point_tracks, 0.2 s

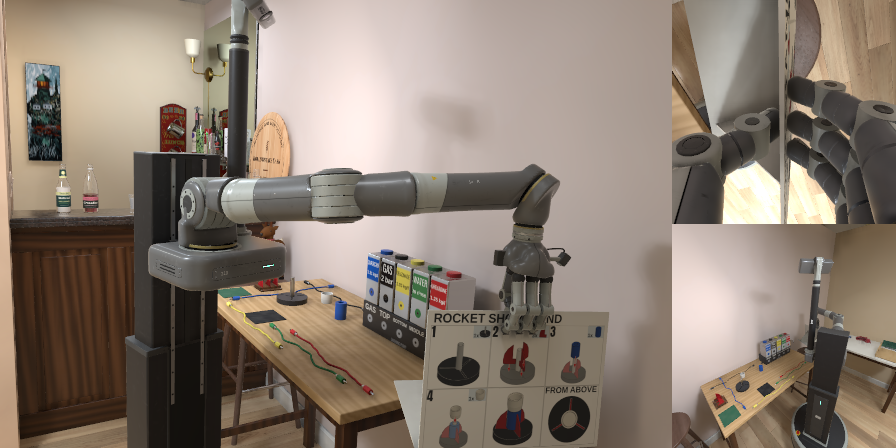R 377 205 1080, -7 99 14, 16 15 -98, 0, tips 0 -10 174, 30 10 177, 0 12 177, -30 13 177. Base. Camera 622, 5 -99 -15
0: (522.8, 265.2, 1.064)
1: (513.7, 319.9, 1.090)
2: (518.5, 323.1, 1.070)
3: (0.000, -0.010, 0.174)
4: (0.030, 0.010, 0.177)
5: (0.000, 0.012, 0.177)
6: (-0.030, 0.013, 0.177)
base: (0.000, 0.000, 0.000)

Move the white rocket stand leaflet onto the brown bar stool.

0: (523.8, 277.9, 1.072)
1: (515.7, 332.2, 1.097)
2: (520.9, 335.4, 1.078)
3: (0.000, 0.002, 0.169)
4: (0.030, 0.000, 0.173)
5: (0.000, 0.005, 0.174)
6: (-0.030, 0.003, 0.173)
